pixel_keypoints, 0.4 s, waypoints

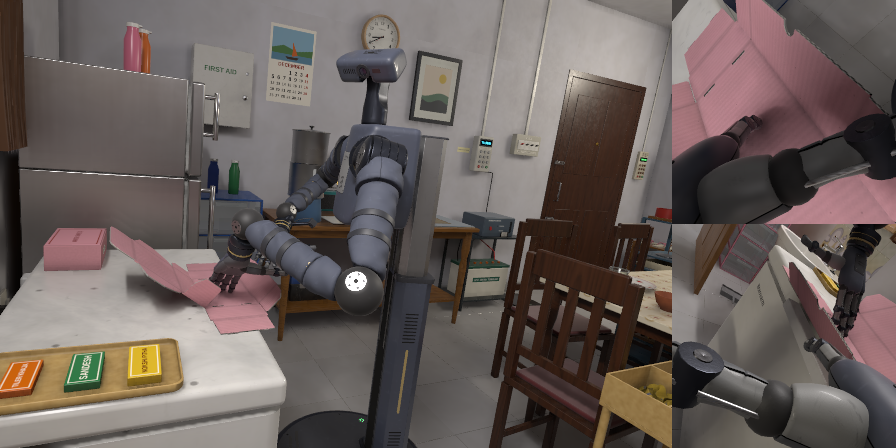R -195 151 1420, -13 99 -2, -9 -3 -100, 96, tips 122 1 32, 27 143 96, 5 154 102, -18 147 96, -39 122 86. L -250 198 1061, -9 99 -7, 44 -3 -90, 96, tips 122 -1 32, 24 -143 97, 1 -157 97, -18 -144 97, -39 -120 89. Base. Camera 1281, 10 -98 -19

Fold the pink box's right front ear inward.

R444512504443564504435568504t500500500i500500500m500501499r500501499l500502497 L404550505405625500395619501t500500499i499501501m511503503l500500498 B500500500
